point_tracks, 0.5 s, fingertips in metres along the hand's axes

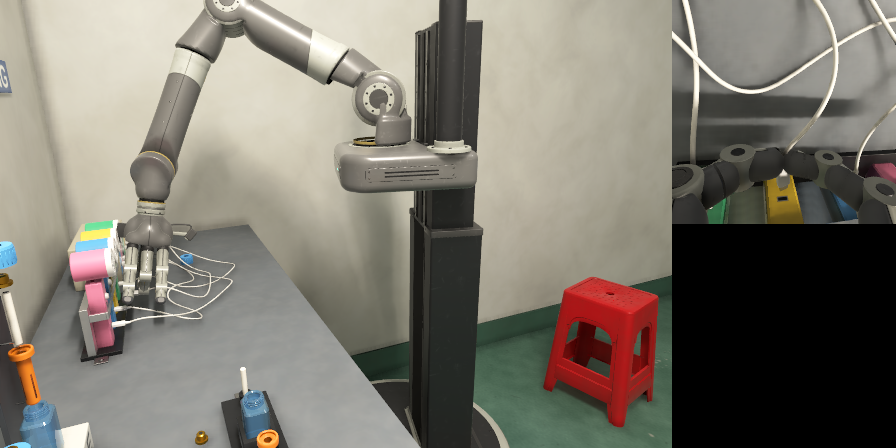R -430 153 1037, -10 99 3, 39 7 -92, 0, tips 0 -12 158, 30 126 155, 0 9 160, -30 126 155. Base. Camera 462, -4 -96 -28
0: (147.3, 238.1, 1.033)
1: (142.2, 290.6, 1.046)
2: (142.3, 292.4, 1.027)
3 thumb: (0.000, -0.012, 0.158)
4 index: (0.030, 0.126, 0.155)
5 middle: (0.000, 0.009, 0.160)
6 ring: (-0.030, 0.126, 0.155)
base: (0.000, 0.000, 0.000)

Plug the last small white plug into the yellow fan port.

0: (141.0, 239.5, 1.026)
1: (135.3, 292.0, 1.040)
2: (135.3, 294.1, 1.022)
3 thumb: (0.000, -0.009, 0.156)
5 middle: (0.000, 0.003, 0.158)
